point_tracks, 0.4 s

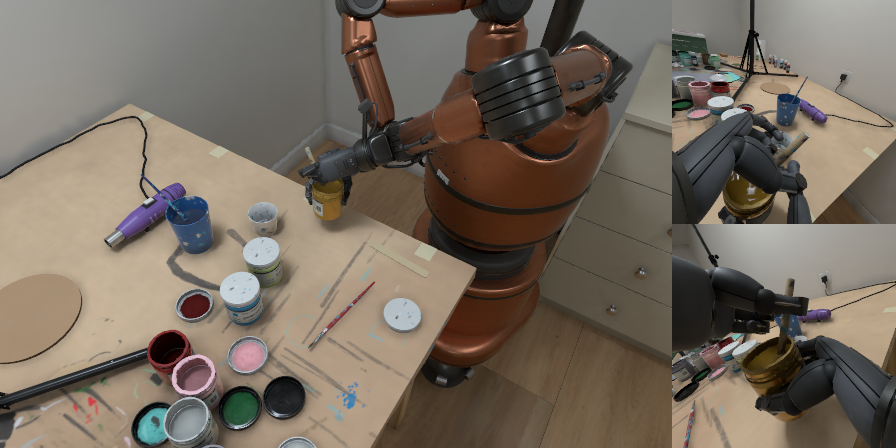R -18 -54 1004, -18 89 -41, -98 -14 11, 57, tips 13 4 104, 17 73 105, 3 75 105, -11 76 102. L -52 -125 979, -57 -8 82, 71 -55 44, 21, tips 14 -16 91, 14 -63 92, 5 -37 62, -8 -34 55. Camera 784, 0 -68 -74
0: (336.3, 151.2, 1.054)
1: (344.2, 200.1, 1.000)
2: (309.0, 195.3, 1.008)
3: (0.013, 0.004, 0.104)
4: (0.017, 0.073, 0.105)
5: (0.003, 0.075, 0.105)
6: (-0.011, 0.076, 0.102)
10: (343.7, 161.5, 0.881)
11: (317.1, 158.2, 0.988)
12: (302.7, 167.8, 0.970)
13: (0.014, -0.016, 0.091)
14: (0.014, -0.063, 0.092)
15: (0.005, -0.037, 0.062)
16: (-0.008, -0.034, 0.055)

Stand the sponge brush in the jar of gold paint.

0: (336.6, 151.5, 1.054)
1: (341.1, 199.9, 1.001)
2: (312.6, 195.9, 1.008)
3: (0.014, 0.032, 0.100)
4: (0.018, 0.058, 0.104)
5: (0.003, 0.064, 0.104)
6: (-0.011, 0.073, 0.102)
10: (356.6, 158.9, 0.834)
11: (328.7, 154.8, 0.942)
12: (310.7, 166.9, 0.920)
13: (0.012, -0.011, 0.091)
14: (0.013, -0.068, 0.091)
16: (-0.009, -0.034, 0.055)
